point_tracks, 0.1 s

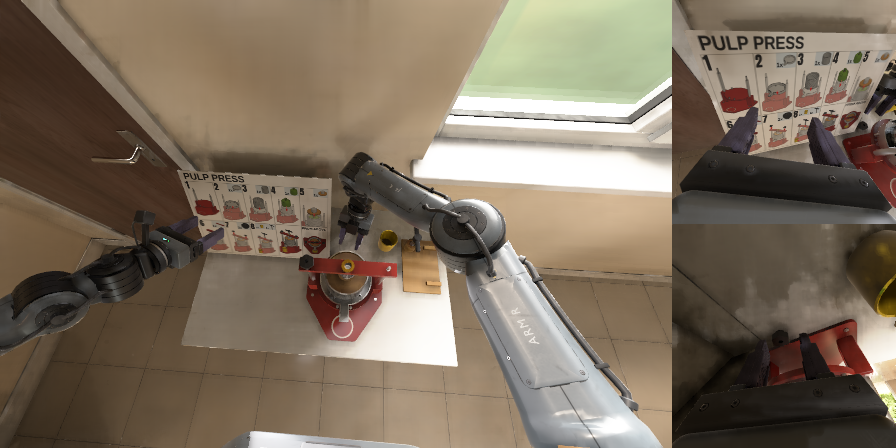R 44 59 779, -15 73 67, 93 34 -15, 43. L -330 11 610, 32 -41 85, 91 37 -16, 70. Base. Head 4 66. Camera 800, 0 -41 -91
0: (356.6, 213.1, 0.699)
1: (339.6, 237.7, 0.784)
2: (357.9, 244.5, 0.774)
10: (160.8, 251.5, 0.507)
11: (219.9, 233.9, 0.602)
12: (190.7, 220.7, 0.617)
base: (0.000, 0.000, 0.000)
head: (0.070, 1.151)

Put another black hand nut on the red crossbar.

0: (355.9, 213.4, 0.708)
1: (337.8, 237.8, 0.791)
2: (355.5, 245.6, 0.779)
10: (160.6, 251.4, 0.507)
11: (219.8, 233.8, 0.602)
12: (190.6, 220.7, 0.617)
